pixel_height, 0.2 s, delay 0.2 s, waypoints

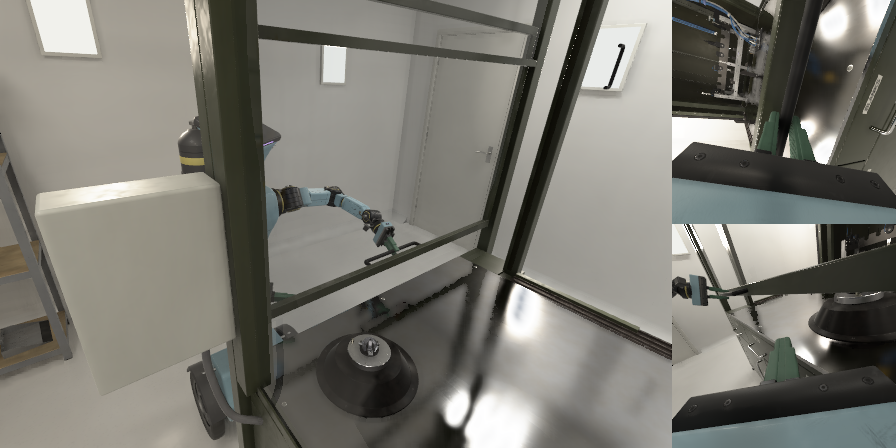R -125 742 975, 100 6 4, 4 -1 -100, 0. L 279 679 1237, 43 38 -82, -24 92 30, 16. Camera 841, 2 42 91, 100 -4 0

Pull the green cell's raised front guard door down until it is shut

R292297097500500500500 L393264091511500508484
